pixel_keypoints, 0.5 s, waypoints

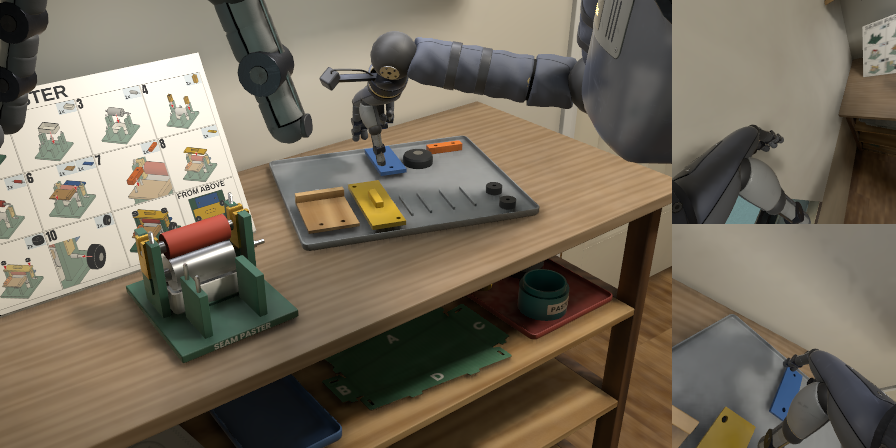R 61 -139 1385, 8 86 50, -28 -47 84, 96, tips 15 -12 123, 23 104 125, 6 107 125, -10 40 66, -21 39 60. L -77 -44 302, 4 87 48, 99 2 -12, 96, tips 15 12 123, 21 -106 124, 4 -106 125, -13 -107 122, -28 -104 102. Base. Camera 619, -4 -87 -48

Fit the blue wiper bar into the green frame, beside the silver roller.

R546292538558402540541367535t500500500i500502499m500500500r500500500l501500499 L240052500 B500500500
